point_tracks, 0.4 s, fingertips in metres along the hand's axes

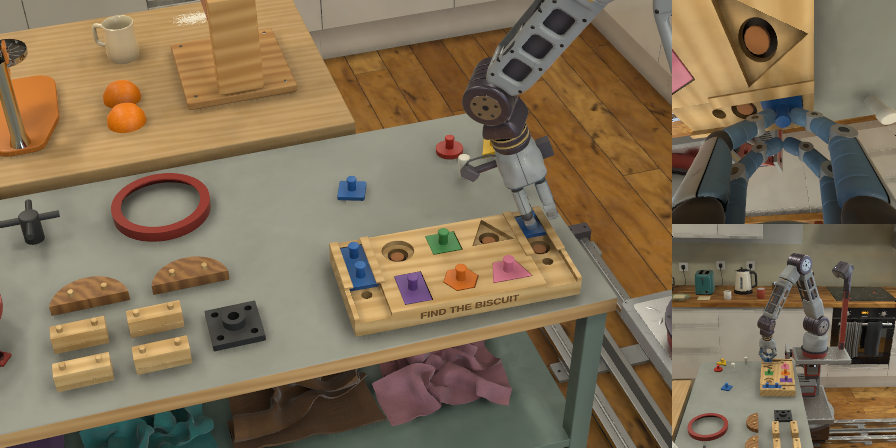R 327 -20 1710, 39 70 60, -7 -63 77, 13, tips 19 -15 146, 18 14 147, -18 6 144, -18 -9 144. Base. Camera 1126, -5 -78 -62
0: (516.9, 155.7, 1.638)
1: (540.4, 216.9, 1.697)
2: (535.9, 204.1, 1.723)
3 thumb: (0.019, -0.015, 0.146)
4 index: (0.018, 0.014, 0.147)
5 middle: (-0.018, 0.006, 0.144)
6 ring: (-0.018, -0.009, 0.144)
base: (0.000, 0.000, 0.000)

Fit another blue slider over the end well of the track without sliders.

0: (517.7, 145.6, 1.626)
1: (542.8, 211.9, 1.677)
2: (535.3, 190.9, 1.720)
3 thumb: (0.019, -0.027, 0.146)
4 index: (0.018, 0.024, 0.147)
5 middle: (-0.018, 0.023, 0.146)
6 ring: (-0.018, -0.023, 0.146)
